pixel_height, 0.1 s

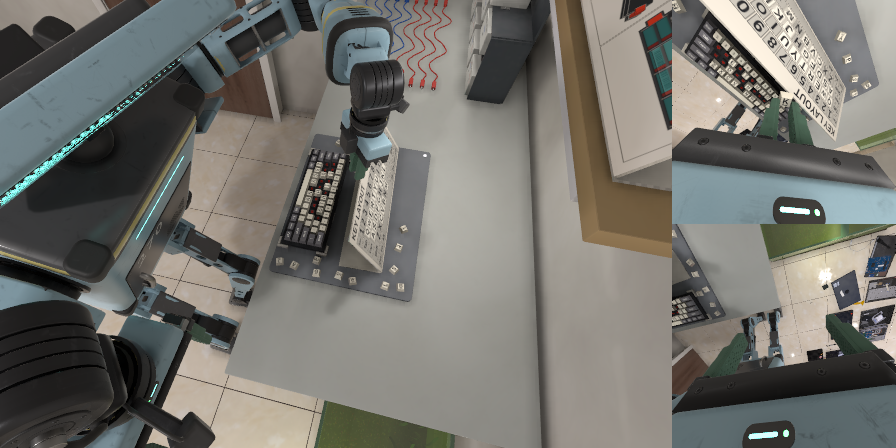R -188 435 16, 0 100 0, -24 0 -97, 110. L 36 584 442, -11 99 -6, 42 -1 -91, 14. Base. Camera 770, -1 88 47, 100 1 0

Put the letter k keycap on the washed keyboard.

R178389335 L329173164501529501495
